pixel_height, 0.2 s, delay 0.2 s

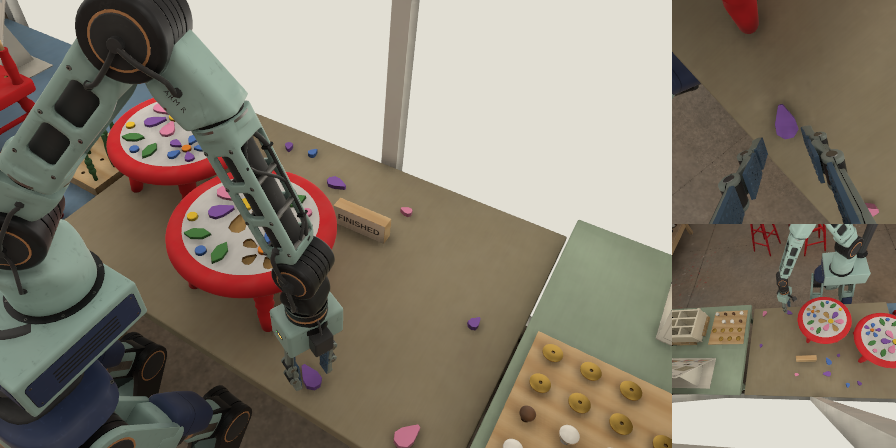R -51 857 466, -1 100 0, 84 1 54, 47. Base. Camera 917, -1 73 69, 100 1 0

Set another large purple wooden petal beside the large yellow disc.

R311373043500500499500 B500500500
